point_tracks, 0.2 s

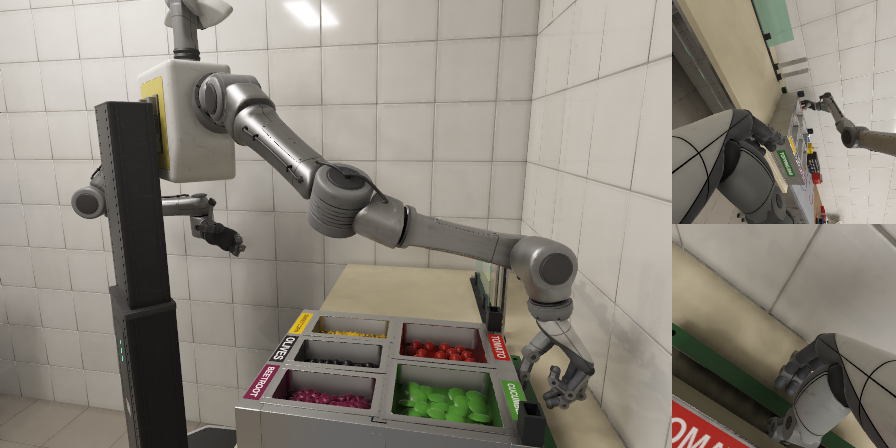R 346 285 725, -40 88 27, 89 44 -10, 36, tips 14 24 134, 26 76 136, 7 76 135, -11 44 71. L -331 31 1198, 3 -3 -100, -90 -43 -1, 104, tips 9 10 133, 25 -112 135, 6 -113 135, -11 -113 131. Base. Camera 490, -1 -98 -21
0: (575.0, 332.7, 0.692)
1: (521.2, 381.4, 0.727)
2: (551.8, 396.9, 0.722)
3: (0.014, 0.024, 0.134)
4: (0.026, 0.076, 0.136)
5: (0.007, 0.076, 0.135)
6: (-0.011, 0.044, 0.071)
10: (228.0, 234.0, 1.317)
11: (198.8, 224.4, 1.197)
12: (238.2, 243.2, 1.198)
13: (0.009, 0.010, 0.133)
14: (0.025, -0.112, 0.135)
15: (0.006, -0.113, 0.135)
16: (-0.011, -0.113, 0.131)
base: (0.000, 0.000, 0.000)

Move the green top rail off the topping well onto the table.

0: (573.3, 340.8, 0.696)
1: (520.0, 388.8, 0.731)
2: (550.2, 404.2, 0.726)
3: (0.015, 0.025, 0.135)
10: (227.9, 234.0, 1.317)
11: (198.7, 224.4, 1.197)
12: (238.2, 243.2, 1.198)
